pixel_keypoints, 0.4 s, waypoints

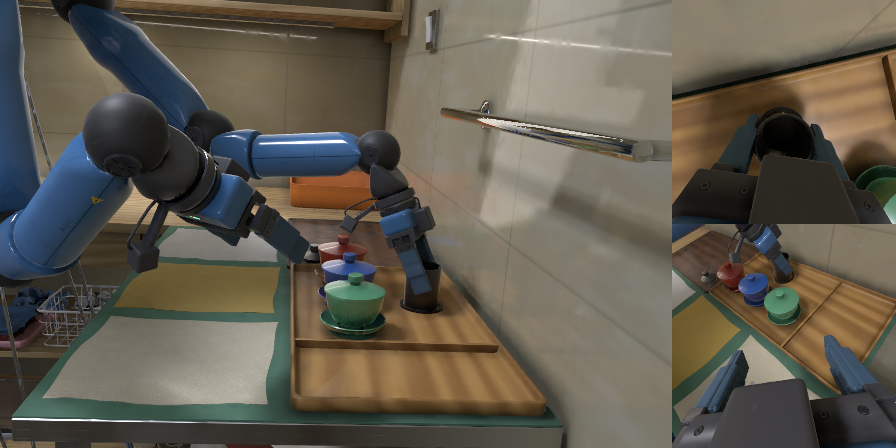R -85 19 745, 47 45 76, 79 18 -59, 94. L 148 92 1045, 36 93 5, -34 18 -92, 59. Base. Camera 1159, 6 -97 -22

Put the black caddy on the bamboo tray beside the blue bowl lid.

R363449500 L562481500581595491594571509 B500500500
